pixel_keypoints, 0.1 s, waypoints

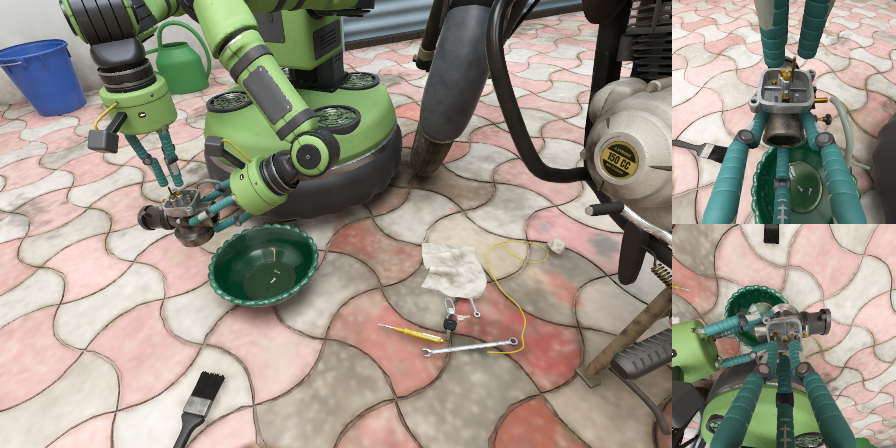R -260 -75 580, 7 76 65, -90 32 -28, 15. L -222 -14 634, -84 40 37, -26 -89 38, 46. Camera 631, -7 -75 -65

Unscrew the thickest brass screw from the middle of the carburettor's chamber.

R309333527351433523329443523 L424439498369464495373507501
